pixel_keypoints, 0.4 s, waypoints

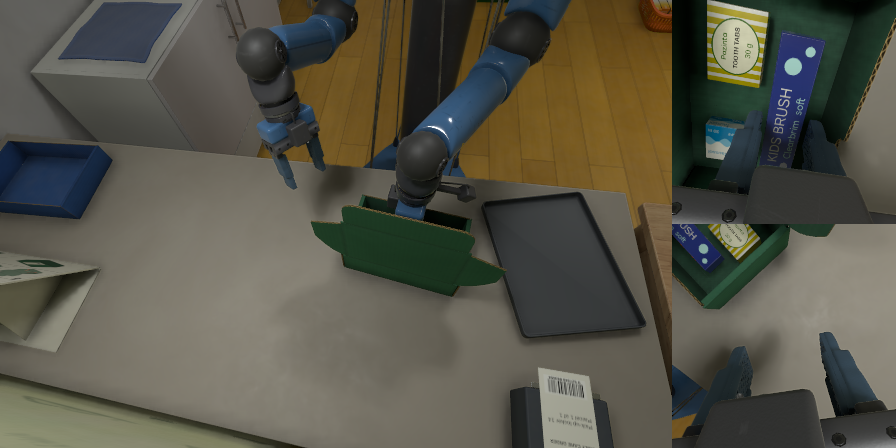R -61 -101 689, 24 72 64, -77 55 -32, 60. L 152 4 733, 9 48 87, 31 -84 43, 38. Base. Camera 719, -9 -48 -87

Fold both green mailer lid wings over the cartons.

R441348467476418474451447470 L618436388600469413597516395 B500500500
